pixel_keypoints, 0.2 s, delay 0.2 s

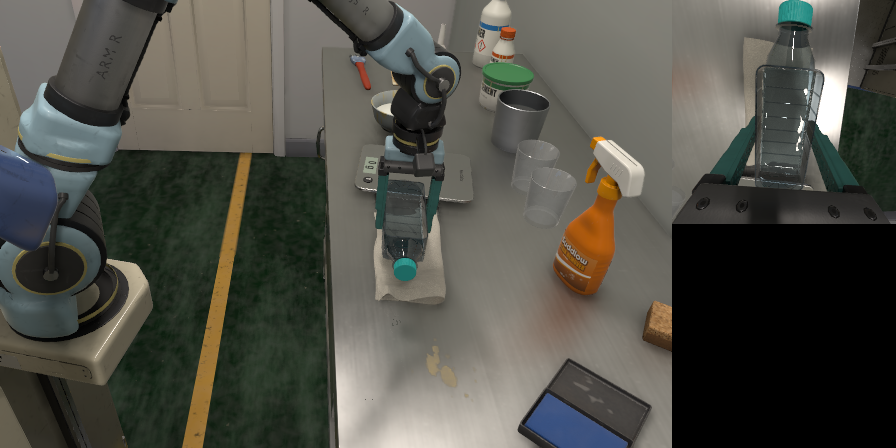R 104 -3 869, -4 79 60, -100 -9 4, 62. Camera 589, 5 -79 -61

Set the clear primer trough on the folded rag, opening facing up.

R583424537597522534549515534
